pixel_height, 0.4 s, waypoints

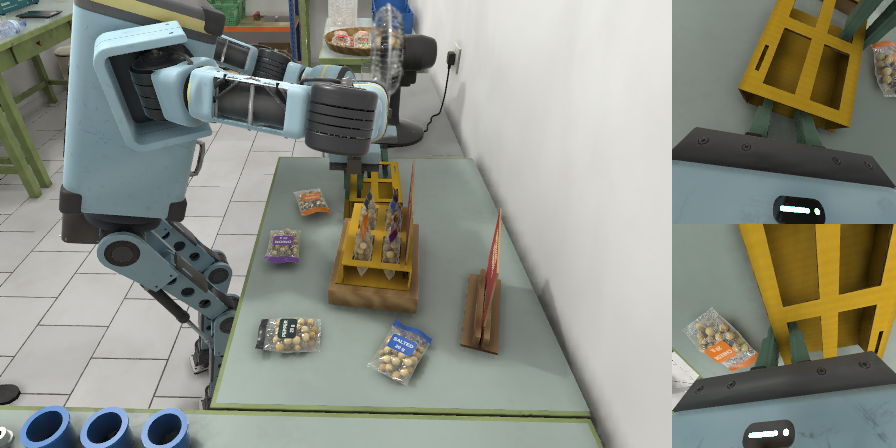R 38 571 882, -2 100 -1, 100 2 -5, 15. L 106 587 1003, 6 70 -71, -100 0 -9, 30. Base. Camera 605, 0 60 80, 100 1 0

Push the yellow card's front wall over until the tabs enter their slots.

R353191037501500500521 L376175007502500501501 B500500500
